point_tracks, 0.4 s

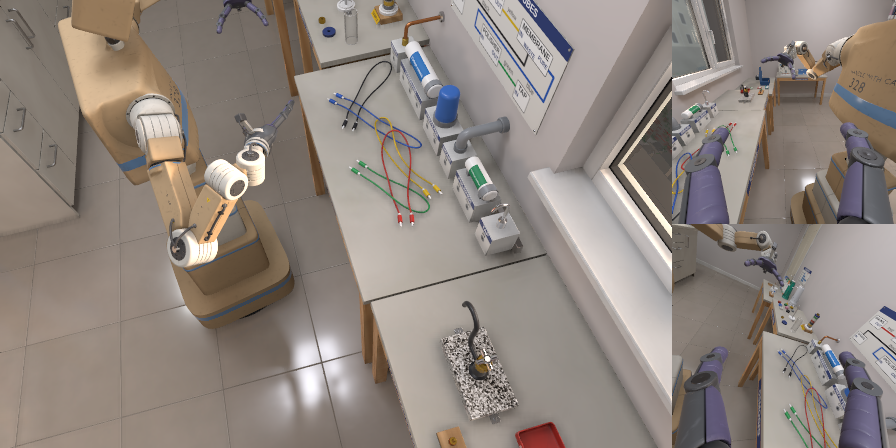R -183 -293 1254, 7 -69 72, 87 -32 -38, 126, tips 0 -74 146, 0 74 147. L -297 -630 1479, 23 90 -37, -97 20 -10, 126, tips 0 75 146, 0 -74 147. Base. Camera 1328, -6 -52 -85
0: (258.8, 139.1, 1.167)
1: (245.4, 125.1, 1.281)
2: (289.6, 103.2, 1.226)
3: (0.000, -0.074, 0.146)
4: (0.000, 0.074, 0.147)
10: (235.9, -2.5, 1.523)
11: (218.5, 28.5, 1.472)
12: (264.2, 21.3, 1.487)
13: (0.000, 0.075, 0.146)
14: (0.000, -0.074, 0.147)
base: (0.000, 0.000, 0.000)

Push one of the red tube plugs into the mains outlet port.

0: (260.3, 140.2, 1.170)
1: (249.4, 124.8, 1.281)
2: (288.0, 105.7, 1.233)
3: (0.000, -0.062, 0.146)
4: (0.000, 0.062, 0.147)
10: (235.7, -2.5, 1.524)
11: (221.2, 28.1, 1.473)
12: (261.3, 21.7, 1.486)
13: (0.000, 0.063, 0.146)
14: (0.000, -0.062, 0.147)
